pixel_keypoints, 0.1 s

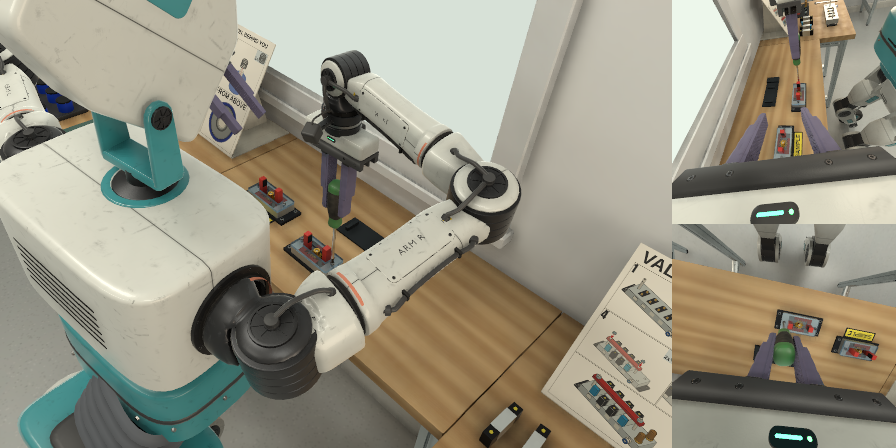R 1 -36 1033, -5 75 66, -73 -48 49, 29. L -179 -212 1135, 62 77 14, -58 57 -58, 60. Base. Camera 844, 6 -75 -66

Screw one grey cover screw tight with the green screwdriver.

R503389501501476506498465497 L372270500397356500424329500 B500500500
